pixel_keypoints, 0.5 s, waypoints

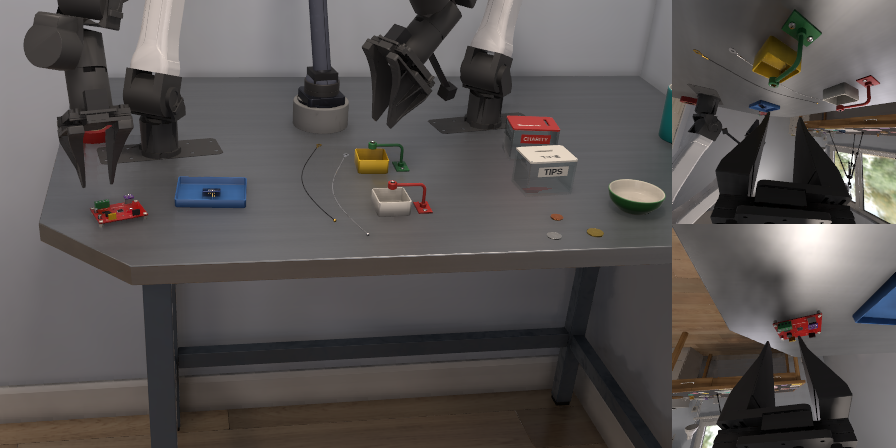R -339 -65 1296, 14 99 4, 90 -15 40, 36. L 78 -169 1446, -62 78 -7, 56 38 -74, 36. Camera 611, 5 -88 -46

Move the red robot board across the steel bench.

R250334505247463505285453507 L594253500
